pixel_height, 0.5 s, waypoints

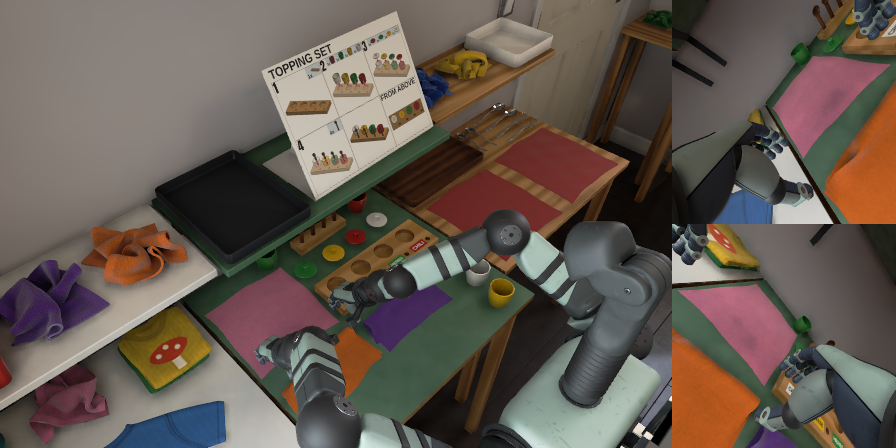R 11 1062 814, 0 100 0, -67 0 74, 56, tips 12 5 104, 18 73 105, 3 73 105, -11 74 102. L -132 1063 677, 0 100 0, 68 0 -73, 55, tips 12 -6 105, 18 -73 106, 4 -74 105, -11 -73 103. Base. Camera 1165, -1 69 73, 100 1 0

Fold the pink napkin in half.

R342314100500500499501t500500500i500501500m501500500r500501500 L278364098500500499501t500500500i500500500m500501500 B586538501
